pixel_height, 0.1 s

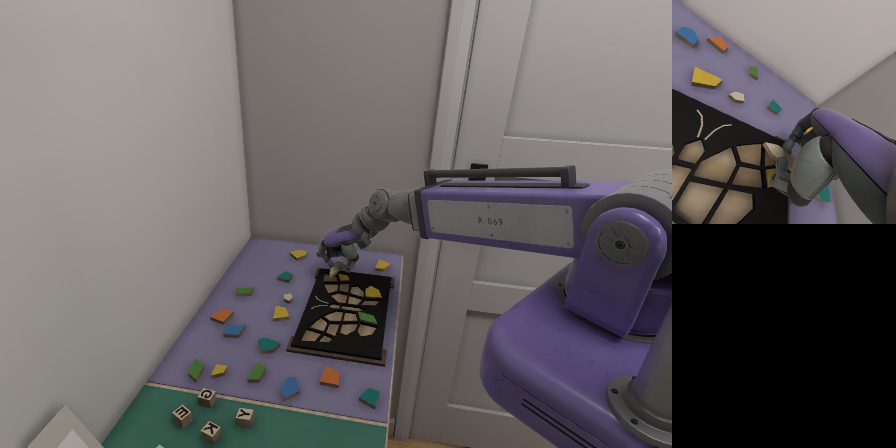R 15 607 900, -1 100 4, -90 -2 45, 0, tips 18 34 105, 19 59 104, 7 33 70, -7 29 64, -17 31 56. Base. Camera 650, 1 47 88, 100 -2 0

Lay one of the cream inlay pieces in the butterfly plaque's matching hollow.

R338273045500463500501t500505496i501493495m500500499r500500499l501500501
